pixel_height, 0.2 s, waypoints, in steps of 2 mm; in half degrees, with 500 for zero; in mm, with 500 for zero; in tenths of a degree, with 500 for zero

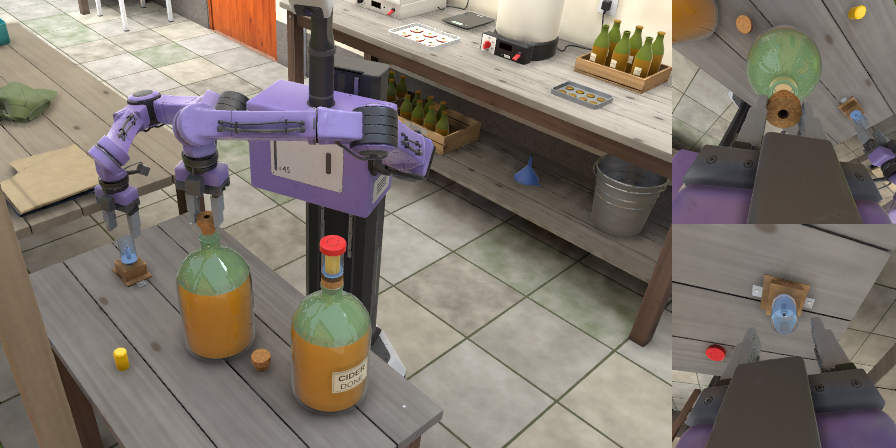R -514 962 1362, 0 100 0, -90 0 43, 65. L -250 765 1128, 0 100 0, -97 0 26, 41. Base. Camera 1808, 1 57 82, 100 -2 0

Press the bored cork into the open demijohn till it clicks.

R122228423500500500500 L206217521500500500490 B500500500
